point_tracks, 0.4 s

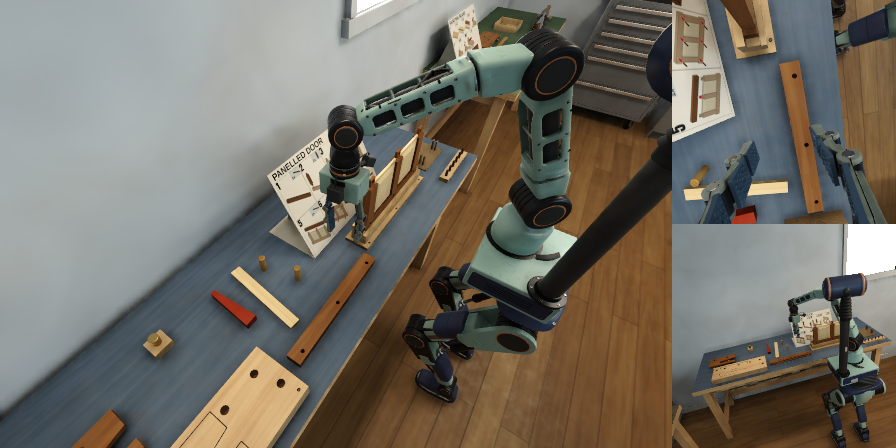R 21 12 819, 1 70 72, 87 34 -35, 64. Base. Camera 835, 1 -67 -74
0: (343.4, 191.4, 0.733)
1: (328.7, 222.1, 0.834)
2: (358.1, 233.7, 0.804)
base: (0.000, 0.000, 0.000)

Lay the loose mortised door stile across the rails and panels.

0: (332.5, 235.3, 0.729)
1: (318.5, 259.6, 0.831)
2: (347.1, 273.7, 0.802)
